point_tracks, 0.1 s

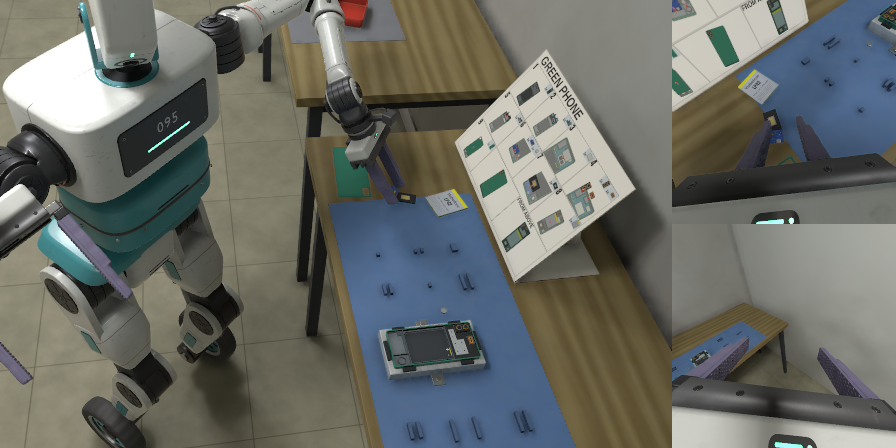R -300 122 758, 65 75 7, -69 63 -37, 128. L 132 -75 1485, 45 72 53, -36 69 -63, 46. Base. Camera 1102, 9 -65 -75
0: (0.8, 250.5, 0.749)
1: (124.9, 286.4, 0.785)
2: (17.2, 375.4, 0.731)
10: (371.4, 147.7, 1.422)
11: (389.4, 199.3, 1.464)
12: (398.3, 180.0, 1.506)
base: (0.000, 0.000, 0.000)

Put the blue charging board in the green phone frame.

0: (0.8, 250.5, 0.750)
1: (124.9, 286.4, 0.785)
2: (17.2, 375.3, 0.731)
10: (370.6, 145.8, 1.443)
11: (391.1, 196.4, 1.480)
12: (400.4, 177.6, 1.521)
